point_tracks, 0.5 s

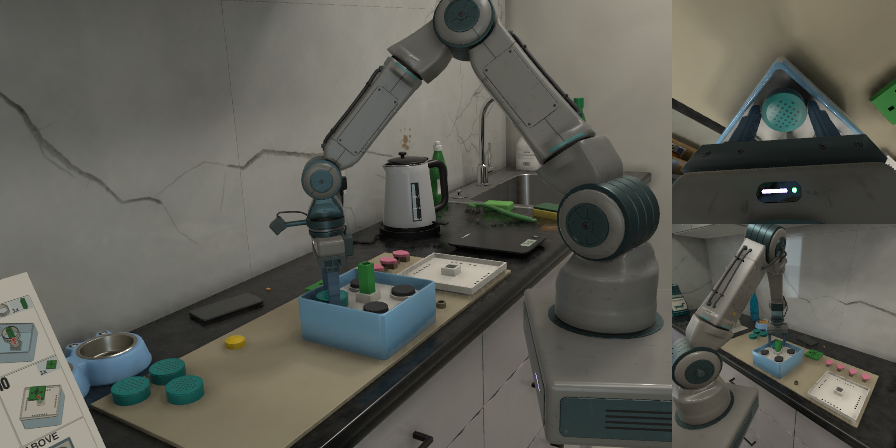R -8 134 1170, 8 97 24, -15 -23 96, 66. Base. Camera 506, -7 -97 -25
0: (325.6, 232.6, 1.141)
1: (334.2, 303.0, 1.129)
2: (327.8, 287.4, 1.211)
base: (0.000, 0.000, 0.000)

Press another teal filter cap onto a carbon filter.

0: (304.8, 217.2, 1.113)
1: (312.1, 289.6, 1.100)
2: (306.9, 273.9, 1.185)
